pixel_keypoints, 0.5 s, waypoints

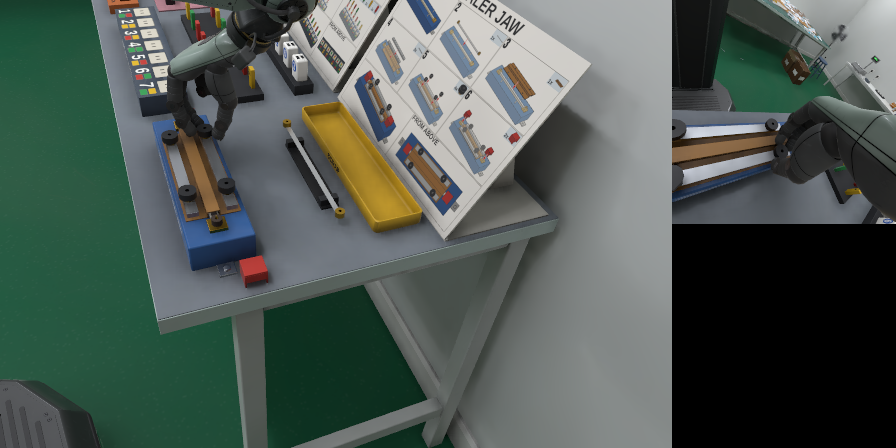R -201 -152 857, -7 73 68, -93 -29 21, 23, tips 20 37 148, 31 78 149, 8 79 150, -14 51 68. Base. Camera 1361, 7 -73 -68

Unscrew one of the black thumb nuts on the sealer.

R361245498376365487363343509t500498500m500500500r500497511 B500500500
